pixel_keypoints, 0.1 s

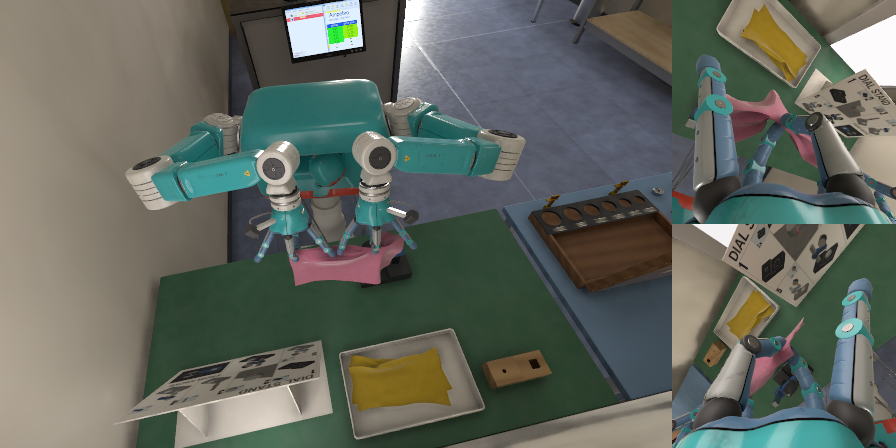R -89 71 695, 8 87 49, -2 -49 87, 0, tips 0 -6 121, 83 0 119, 0 6 118, -81 0 120. L 85 54 690, 7 87 49, 1 49 -87, 0, tips 0 4 121, 83 0 119, 0 -10 120, -76 0 122. Base. Camera 980, -7 -58 -81

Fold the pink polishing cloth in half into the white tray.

R450473500t500526476i502500498m500469469r496500497 L537460500538537504537532496t500474476i501500499m500535466r499500499 B522496562
